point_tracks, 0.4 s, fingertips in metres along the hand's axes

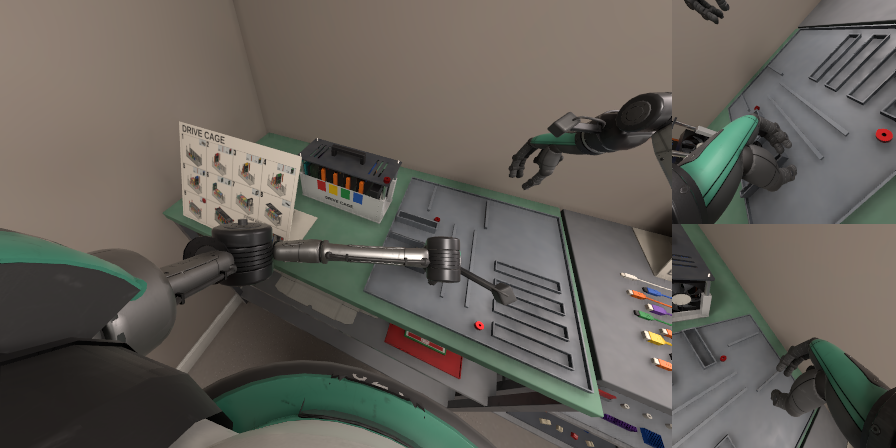R 436 -107 523, 2 65 76, 2 -76 65, 28, tips 15 25 124, 24 68 125, 7 68 125, -10 40 66, -21 39 60. L 248 126 558, 0 64 77, -62 60 -51, 25, tips 15 -27 124, 24 -67 126, 6 -67 126, -10 -40 66, -22 -39 60. Base. Head 17 49. Camera 571, -1 -64 -77
0: (560.1, 127.2, 0.432)
1: (527.0, 183.9, 0.508)
2: (516.4, 171.0, 0.538)
3 thumb: (0.015, 0.025, 0.124)
4 index: (0.024, 0.068, 0.125)
5 middle: (0.007, 0.068, 0.125)
6 ring: (-0.010, 0.040, 0.066)
7 little: (-0.021, 0.039, 0.060)
10: (454.5, 246.7, 0.466)
11: (431.0, 280.3, 0.547)
12: (438.1, 267.3, 0.570)
13 thumb: (0.015, -0.027, 0.124)
14 index: (0.024, -0.067, 0.126)
15 middle: (0.006, -0.067, 0.126)
16 ring: (-0.010, -0.040, 0.066)
17 little: (-0.022, -0.039, 0.060)
base: (0.000, 0.000, 0.000)
head: (0.288, 0.849)

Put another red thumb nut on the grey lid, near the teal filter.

0: (559.8, 127.0, 0.432)
1: (526.7, 183.7, 0.508)
2: (516.1, 170.8, 0.538)
4 index: (0.024, 0.067, 0.125)
5 middle: (0.007, 0.068, 0.126)
7 little: (-0.021, 0.039, 0.059)
10: (455.7, 250.9, 0.466)
11: (432.2, 283.9, 0.547)
12: (438.9, 270.7, 0.570)
13 thumb: (0.015, -0.027, 0.125)
17 little: (-0.021, -0.039, 0.060)
head: (0.287, 0.847)
